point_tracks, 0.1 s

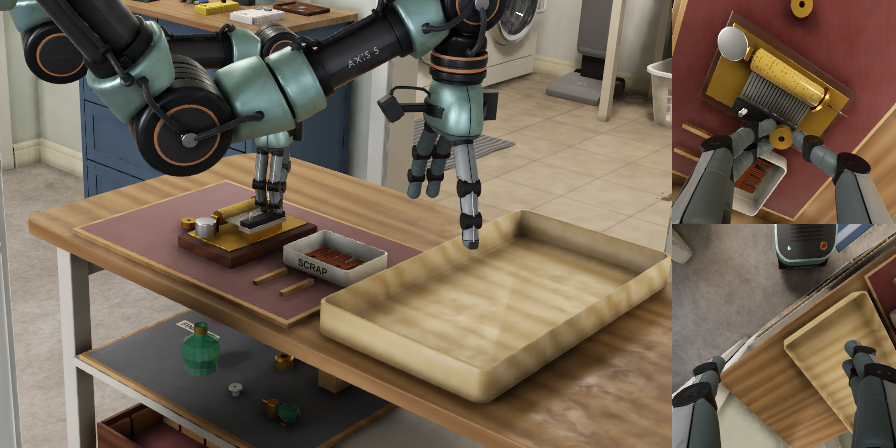R 121 -17 1230, -4 93 38, -26 -37 89, 126, tips 0 -75 146, 12 74 147, -12 74 147. L -95 -38 1733, -5 93 37, 23 -35 91, 17, tips 0 17 145, 12 -16 147, -12 -18 147. Base. Camera 693, 4 -93 -37
0: (454.2, 102.0, 1.185)
1: (469.5, 233.0, 1.165)
2: (422.9, 184.7, 1.295)
3: (0.000, -0.075, 0.146)
4: (0.012, 0.074, 0.147)
5: (-0.012, 0.074, 0.147)
10: (275.4, 124.0, 1.689)
11: (276.7, 194.6, 1.750)
12: (270.1, 202.4, 1.717)
13: (0.000, 0.017, 0.145)
14: (0.012, -0.016, 0.147)
15: (-0.012, -0.018, 0.147)
base: (0.000, 0.000, 0.000)

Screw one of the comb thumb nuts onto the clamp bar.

0: (454.3, 101.8, 1.185)
1: (469.6, 232.8, 1.165)
2: (423.0, 184.6, 1.295)
10: (276.5, 124.5, 1.689)
11: (279.3, 197.2, 1.742)
12: (269.8, 200.5, 1.727)
13: (0.000, 0.007, 0.141)
14: (0.012, -0.007, 0.144)
15: (-0.012, -0.009, 0.143)
